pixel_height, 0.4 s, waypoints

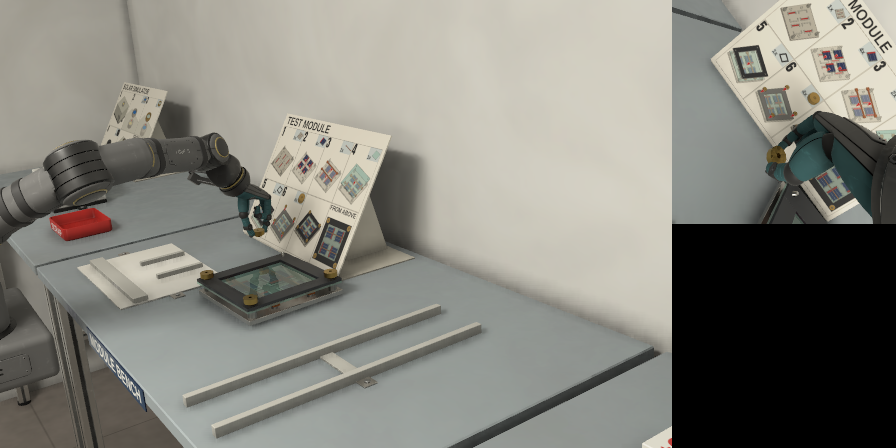R -199 488 1537, 0 100 0, 72 0 69, 12, tips 13 22 104, 13 55 105, 5 38 52. Base. Camera 565, -2 30 95, 100 8 0

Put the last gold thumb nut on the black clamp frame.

R281239068500492500488t500507498i501493499m500500500 B500500500
